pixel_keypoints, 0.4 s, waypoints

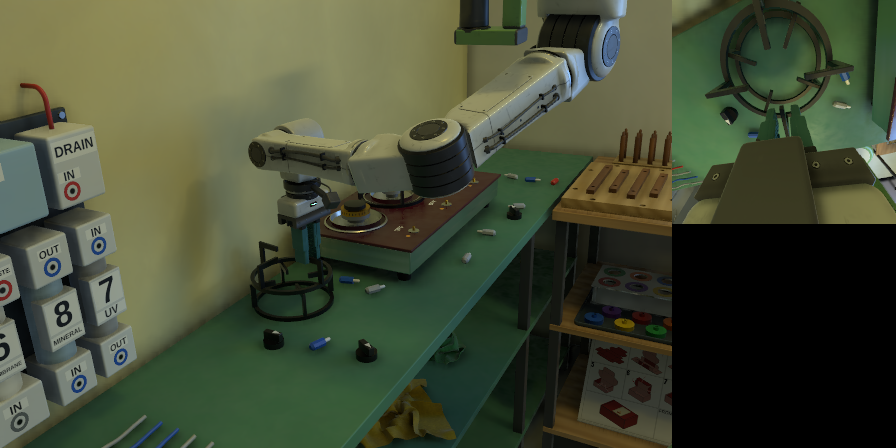R -55 58 1337, 6 93 37, 65 -31 69, 20. Base. Camera 658, -6 -93 -37

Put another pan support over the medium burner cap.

R466460501468550507475544496 B500500500
